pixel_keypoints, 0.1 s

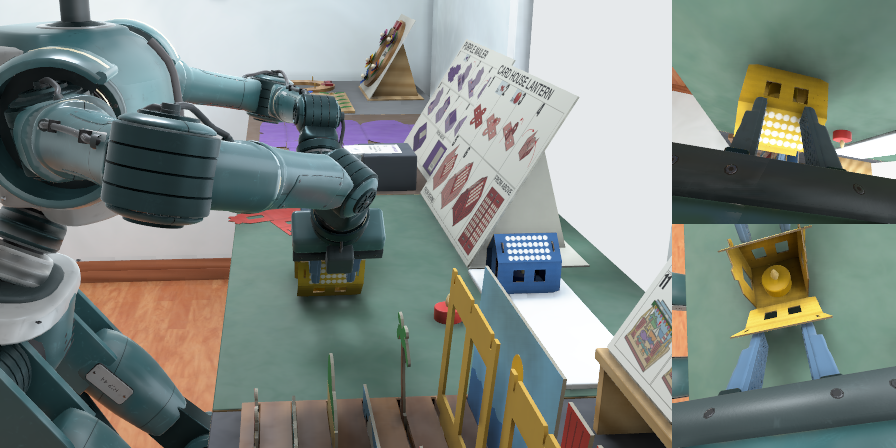R -4 64 1114, -6 52 85, 100 -3 9, 35. L -18 25 1241, 6 94 -34, 99 -3 10, 35. Base. Camera 462, 0 -95 -31

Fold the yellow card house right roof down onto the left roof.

R501481517474553516516551516 L483414500506524500469526500 B500500500
